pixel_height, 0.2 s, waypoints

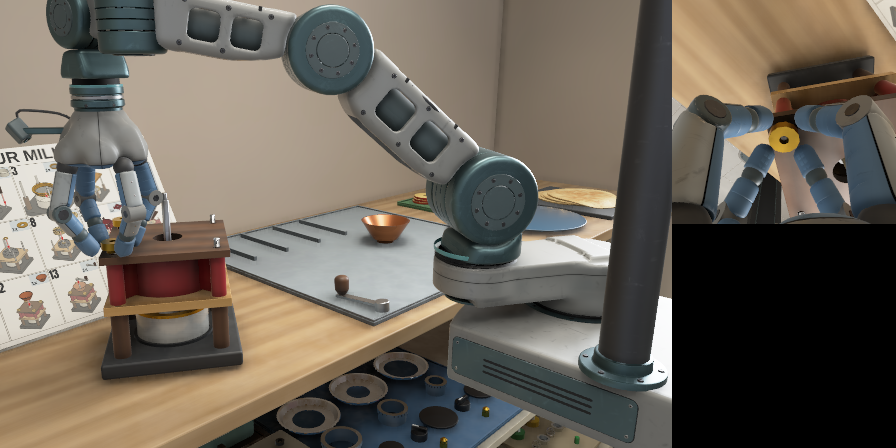R -280 213 733, 0 100 0, 67 0 74, 35, tips 0 -26 157, 27 0 157, 0 27 157, -26 0 158. Base. Camera 397, 0 26 97, 100 0 0

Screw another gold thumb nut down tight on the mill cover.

R110237185500439500499t500499500i500500500m500499500r499500500 B500500500
